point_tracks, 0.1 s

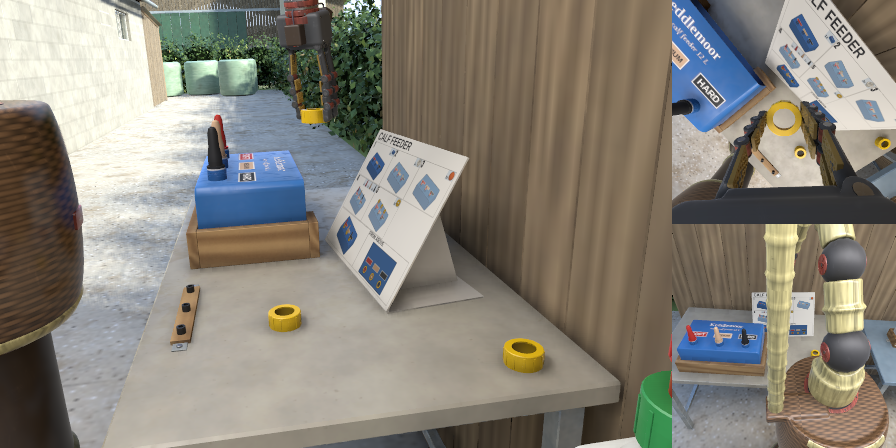R -42 -229 1081, 11 90 43, 89 10 -44, 53. Camera 1197, -4 -95 -29
0: (305.7, 44.8, 1.029)
1: (297.8, 107.4, 1.097)
2: (330.3, 107.7, 1.065)

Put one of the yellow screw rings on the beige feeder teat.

0: (284.6, 44.4, 1.074)
1: (277.6, 104.5, 1.139)
2: (307.1, 104.7, 1.116)
